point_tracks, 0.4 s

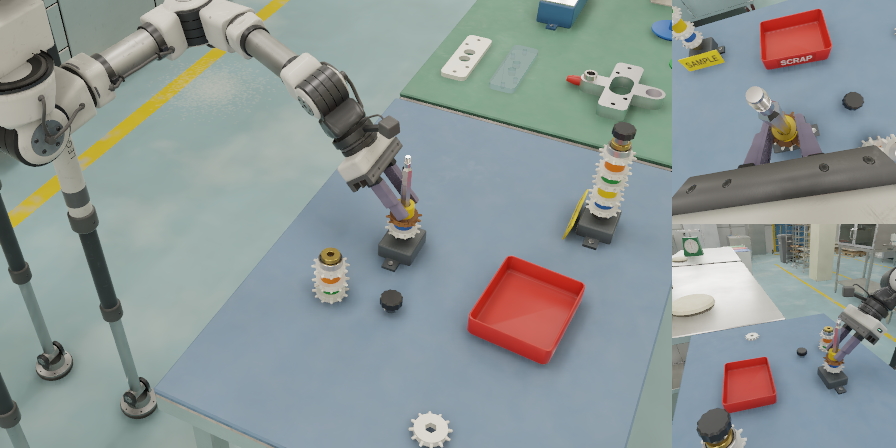R 110 -31 1302, 59 76 27, -46 58 -67, 31. Camera 936, 0 -75 -66
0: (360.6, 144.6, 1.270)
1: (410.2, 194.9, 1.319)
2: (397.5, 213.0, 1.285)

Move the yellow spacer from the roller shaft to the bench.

0: (361.2, 126.1, 1.247)
1: (407.6, 183.3, 1.286)
2: (402.5, 190.3, 1.273)
